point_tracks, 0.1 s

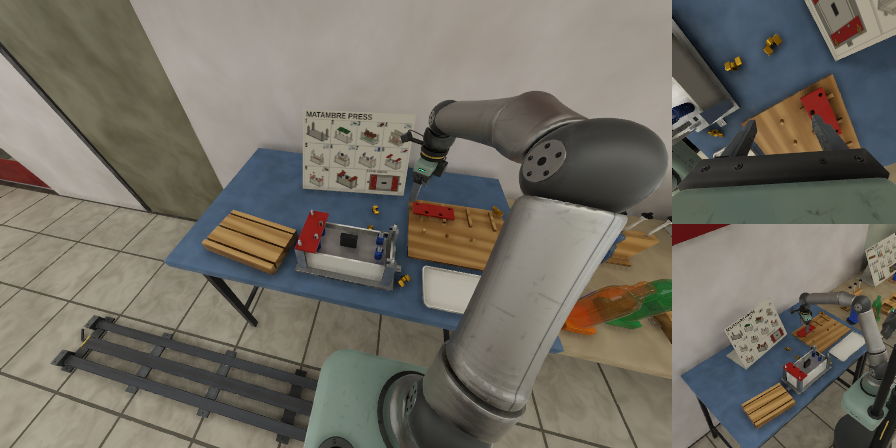R 261 -107 703, -1 65 76, 61 -60 52, 80. Base. Head 12 50. Camera 1449, 0 -65 -76
0: (430.8, 155.3, 0.612)
1: (411.3, 197.5, 0.677)
2: (424.4, 181.0, 0.730)
base: (0.000, 0.000, 0.000)
head: (0.217, 0.865)

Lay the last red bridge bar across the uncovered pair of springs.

0: (443.4, 154.0, 0.628)
1: (425.8, 196.5, 0.690)
2: (433.0, 178.6, 0.747)
